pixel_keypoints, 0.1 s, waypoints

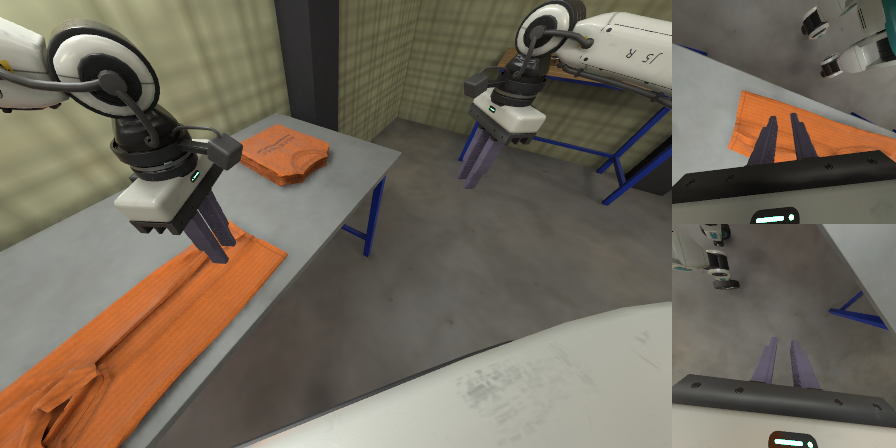R 298 -104 510, 0 66 75, -8 -75 65, 24. L -193 42 383, 0 66 75, -6 75 -66, 24. Base. Head -17 49. Camera 1338, 0 -66 -75

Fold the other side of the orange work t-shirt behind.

R656353501633440502624422501 L352457498381551499391520499 B510500497 E505500
